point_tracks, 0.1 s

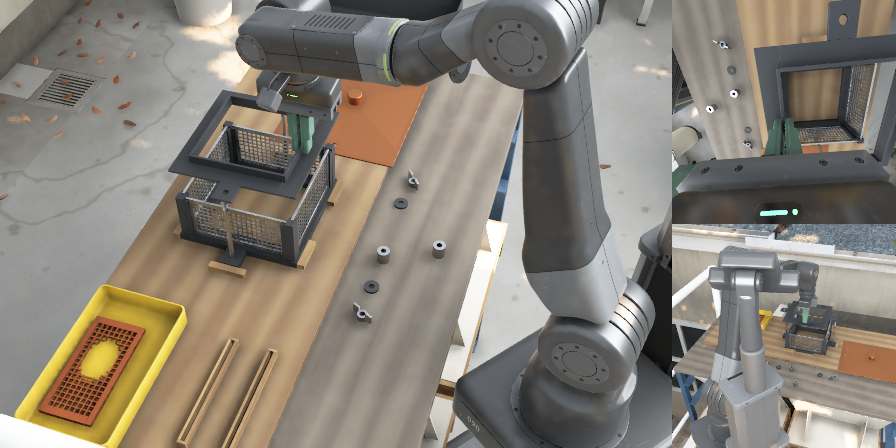R -50 -120 1277, 2 69 73, -95 -22 23, 4. Camera 1894, -1 -68 -73
0: (297.1, 76.4, 1.190)
1: (308.5, 143.4, 1.275)
2: (293.6, 140.3, 1.280)

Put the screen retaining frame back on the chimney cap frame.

0: (295.0, 77.6, 1.204)
1: (304.6, 143.3, 1.290)
2: (292.1, 140.5, 1.294)
